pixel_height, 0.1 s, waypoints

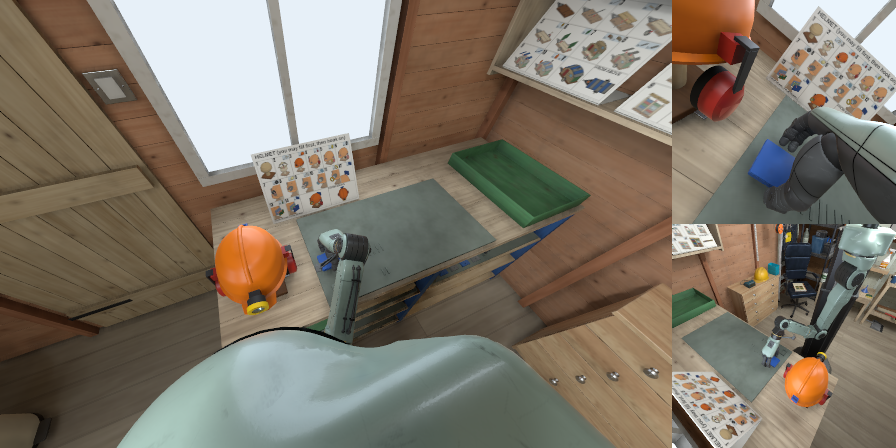R -23 728 418, -1 100 -1, -40 0 92, 72, tips 19 10 148, 31 101 150, 8 102 150, -13 48 79. Base. Head -36 52. Camera 781, 0 78 62, 100 0 0

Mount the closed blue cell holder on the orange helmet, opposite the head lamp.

R329255064501500500499t500500500i500501500m500501499r500500500 B500500500 E501500
